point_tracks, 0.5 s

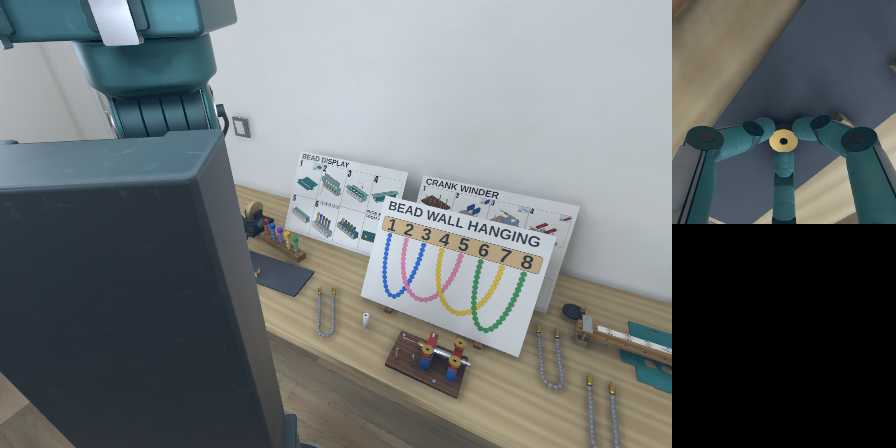R -326 108 1140, 3 83 56, -29 54 -79, 21, tips 0 -18 152, 15 9 152, -17 10 152. Base. Camera 738, -3 -83 -56
0: (231.3, 225.9, 1.073)
1: (241.4, 251.4, 1.156)
2: (235.2, 258.9, 1.124)
3: (0.000, -0.018, 0.152)
4: (0.015, 0.009, 0.152)
5: (-0.017, 0.010, 0.152)
base: (0.000, 0.000, 0.000)

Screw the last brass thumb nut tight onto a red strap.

0: (243.5, 199.3, 1.045)
1: (251.9, 226.6, 1.131)
2: (247.3, 231.2, 1.112)
3: (0.000, -0.012, 0.150)
4: (0.008, 0.005, 0.149)
5: (-0.011, 0.006, 0.149)
